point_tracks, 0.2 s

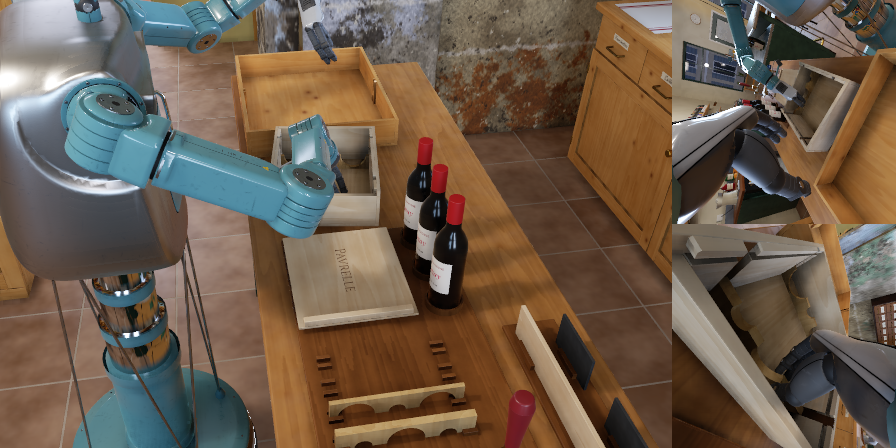R 8 -55 1525, 39 81 44, -3 -46 89, 14, tips 15 32 124, 20 62 125, 4 61 125. L -17 -412 1647, 47 70 54, 0 -61 79, 74, tips 15 -3 125, 21 -91 125, 4 -92 125. Base. Camera 924, 0 -79 -61
0: (316.9, 150.7, 1.473)
1: (339.1, 201.1, 1.510)
2: (338.6, 194.4, 1.540)
3: (0.015, 0.032, 0.124)
4: (0.020, 0.062, 0.125)
5: (0.004, 0.061, 0.125)
10: (302.6, 4.7, 1.582)
11: (328.0, 40.8, 1.684)
12: (327.6, 57.1, 1.610)
13: (0.015, -0.003, 0.125)
14: (0.021, -0.091, 0.125)
15: (0.004, -0.092, 0.125)
base: (0.000, 0.000, 0.000)

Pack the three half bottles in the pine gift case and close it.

0: (316.9, 150.6, 1.473)
1: (339.2, 201.3, 1.509)
2: (338.6, 193.9, 1.542)
3: (0.015, 0.030, 0.124)
4: (0.020, 0.063, 0.125)
10: (302.6, 4.7, 1.583)
11: (328.0, 40.8, 1.684)
12: (327.6, 57.1, 1.610)
13: (0.016, -0.002, 0.125)
